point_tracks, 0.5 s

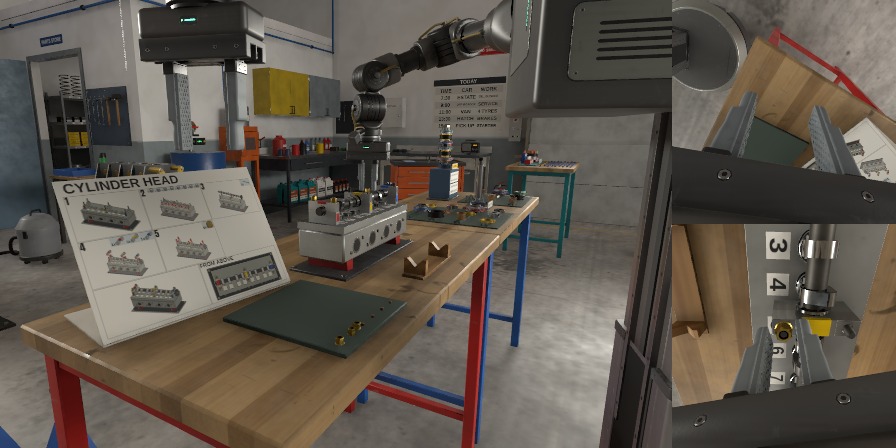R 87 -104 1205, 0 98 21, -96 -6 28, 22. L -129 -87 445, 0 98 20, -97 -5 23, 48. Base. Camera 343, 0 -98 -21
0: (367.5, 140.9, 1.179)
1: (374.3, 185.5, 1.199)
2: (359.3, 184.9, 1.210)
10: (200.4, 10.0, 0.420)
11: (178.3, 137.2, 0.452)
12: (238.6, 137.4, 0.437)
base: (0.000, 0.000, 0.000)

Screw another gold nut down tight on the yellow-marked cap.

0: (367.4, 141.0, 1.180)
1: (370.3, 185.5, 1.202)
2: (363.1, 185.2, 1.207)
10: (200.2, 10.3, 0.420)
11: (178.2, 137.5, 0.452)
12: (238.5, 137.7, 0.437)
